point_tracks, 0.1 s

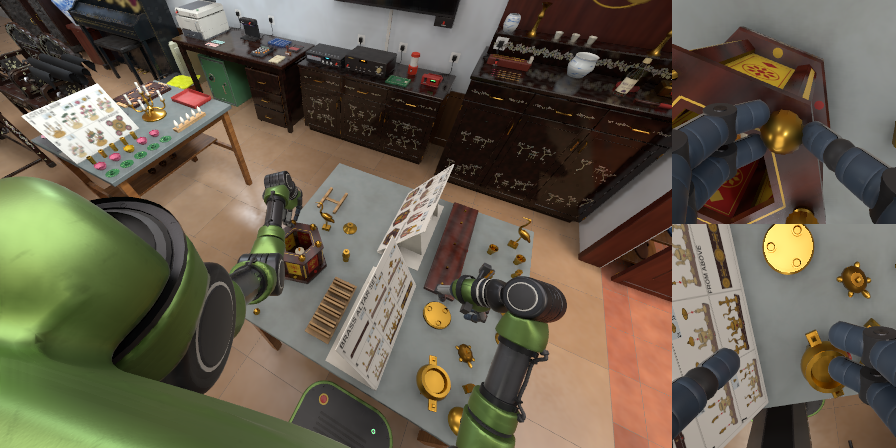R 315 213 684, 10 48 87, 84 43 -34, 53, tips 0 -36 145, 12 35 146, -12 34 146. L -175 -12 1058, -9 72 69, 47 -58 67, 19, tips 0 19 146, 12 -17 147, -12 -17 147. Base. Head 28 53. Camera 1820, 0 -60 -80
0: (471.6, 292.5, 0.580)
1: (441.6, 296.8, 0.697)
2: (469.2, 311.8, 0.672)
3: (0.000, -0.036, 0.145)
4: (0.012, 0.035, 0.146)
5: (-0.012, 0.034, 0.146)
10: (291.1, 196.5, 0.975)
11: (294.6, 217.2, 1.071)
12: (289.0, 222.7, 1.045)
13: (0.000, 0.019, 0.146)
14: (0.012, -0.017, 0.147)
15: (-0.012, -0.017, 0.147)
base: (0.000, 0.000, 0.000)
head: (0.488, 0.919)

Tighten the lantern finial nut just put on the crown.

0: (471.6, 292.6, 0.580)
1: (441.6, 296.7, 0.697)
2: (469.3, 311.8, 0.672)
4: (0.012, 0.035, 0.147)
5: (-0.012, 0.035, 0.146)
10: (293.3, 198.3, 0.970)
11: (294.8, 219.3, 1.063)
12: (289.4, 221.0, 1.052)
13: (0.000, 0.012, 0.143)
14: (0.012, -0.014, 0.145)
15: (-0.012, -0.012, 0.145)
